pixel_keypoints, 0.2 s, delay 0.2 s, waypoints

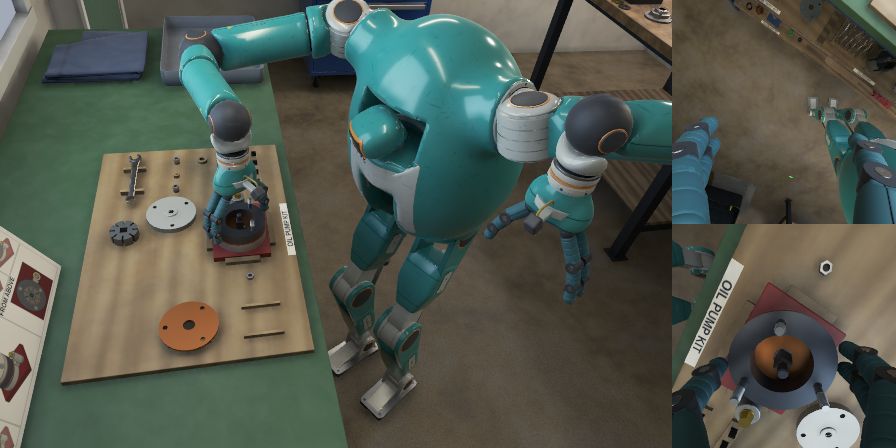R -198 -9 1071, -6 72 69, -68 47 -56, 113, tips 0 -67 145, 12 63 147, -12 63 147. L 290 53 778, -8 72 69, -65 -56 51, 126, tips 0 75 145, 12 -74 147, -12 -74 147. Base. Camera 822, 7 -72 -69

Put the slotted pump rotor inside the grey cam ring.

R398404479426455479377499481t500502500i500500500m500501500 L723462499654510500736597500 B500500500
